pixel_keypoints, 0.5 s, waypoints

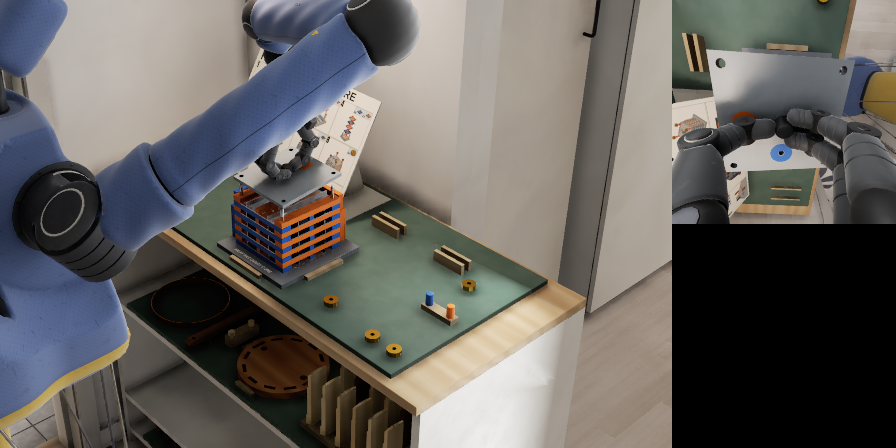R -103 -107 2180, 0 85 53, -75 35 -57, 10, tips 0 -20 158, 15 13 161, -15 11 160. Camera 1247, 0 -85 -52

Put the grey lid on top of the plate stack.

R453356510453433504446437506t500506497i500492495m500496498
